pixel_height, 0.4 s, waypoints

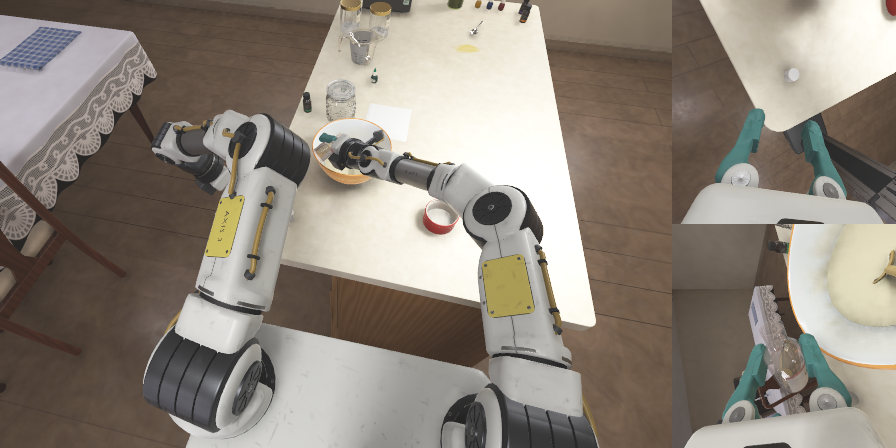R -14 652 659, -53 45 72, 51 85 -15, 33. L -224 665 525, 45 88 11, 62 -22 -75, 42. Camera 820, 0 84 54, 100 0 0

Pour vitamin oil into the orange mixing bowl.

R328145168476502521467 L240189155
